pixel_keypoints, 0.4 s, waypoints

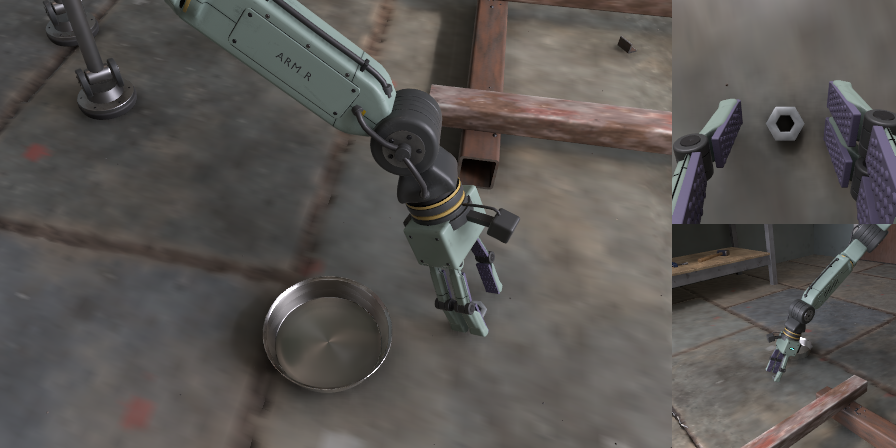R 174 93 737, 41 76 50, -55 65 -53, 57. Camera 653, -2 -65 -76

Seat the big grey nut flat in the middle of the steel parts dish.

R609503502645605483636625522
